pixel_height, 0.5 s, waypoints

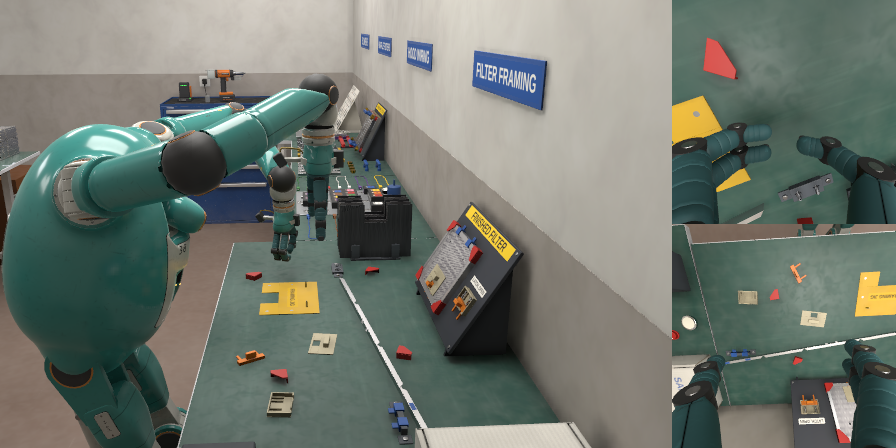R -33 354 1141, 0 100 0, -6 0 100, 126, tips 0 -75 146, 12 74 147, -12 74 147. L -138 627 1674, 3 99 13, 30 -13 95, 24, tips 0 21 129, 12 -20 130, -12 -20 130. Base. Camera 676, 0 30 95, 100 0 0

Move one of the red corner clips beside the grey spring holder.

R318219322 L282256051499598499501t500501500i500499500m500499500 B500500500
